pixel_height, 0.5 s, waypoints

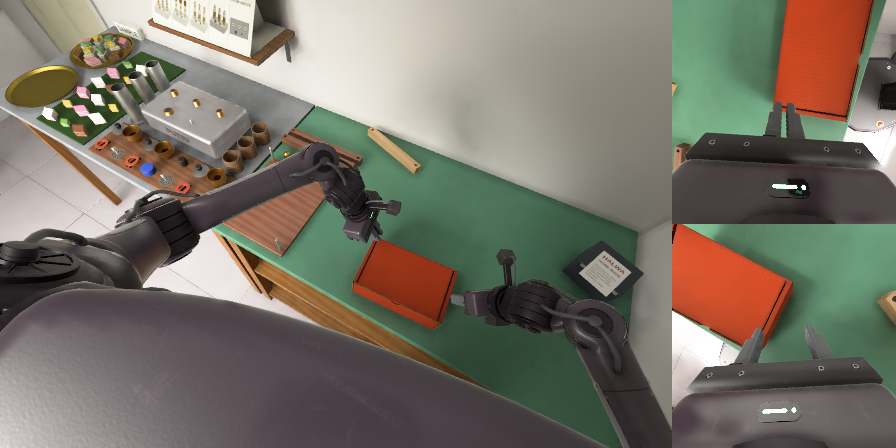R 309 696 211, -8 93 36, 99 5 10, 60. L 101 674 366, 42 91 0, -38 18 -91, 6. Base. Camera 825, 0 86 51, 100 0 0

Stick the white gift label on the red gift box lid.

R471298135487565500500 L376233151500500500494 B500500500
